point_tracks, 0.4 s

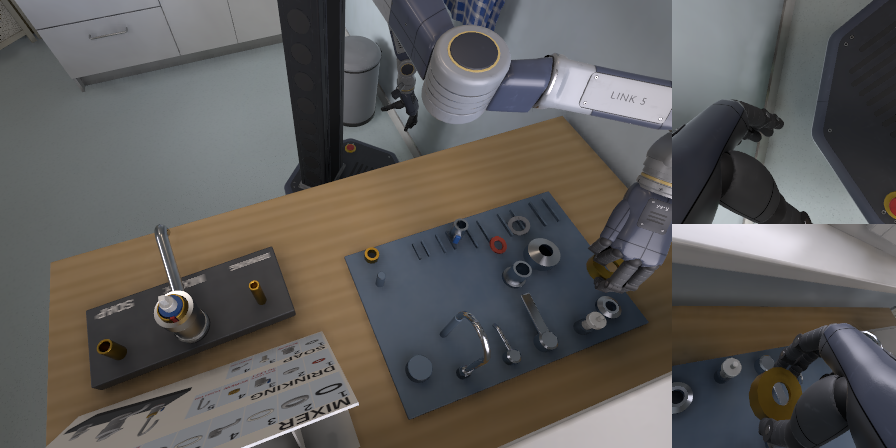R 423 66 592, 1 50 86, -43 78 -45, 46, tips 15 15 124, 24 76 125, 6 75 125, -10 43 56, -22 42 51. L 228 -404 1470, -44 26 86, -80 -56 -24, 96, tips 15 12 123, 21 -106 124, 4 -106 125, -13 -107 122, -28 -104 102. Base. Camera 1505, 0 -50 -86
0: (666.4, 227.3, 0.489)
1: (611.3, 248.4, 0.607)
2: (606.7, 283.8, 0.577)
3: (0.015, 0.015, 0.124)
4: (0.024, 0.076, 0.125)
5: (0.006, 0.075, 0.125)
6: (-0.010, 0.043, 0.056)
7: (-0.022, 0.042, 0.051)
10: (413.8, 100.9, 1.367)
11: (383.0, 108.1, 1.456)
12: (406.0, 127.0, 1.484)
13: (0.015, 0.012, 0.123)
14: (0.021, -0.106, 0.124)
15: (0.004, -0.106, 0.125)
16: (-0.013, -0.107, 0.122)
17: (-0.028, -0.104, 0.102)
base: (0.000, 0.000, 0.000)

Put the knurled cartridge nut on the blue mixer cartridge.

0: (701.6, 204.5, 0.442)
1: (633.8, 236.1, 0.557)
2: (630.9, 265.1, 0.534)
3: (0.018, 0.047, 0.116)
4: (0.022, 0.059, 0.121)
5: (0.006, 0.059, 0.121)
10: (413.8, 100.8, 1.367)
11: (382.9, 108.1, 1.456)
12: (405.9, 126.9, 1.484)
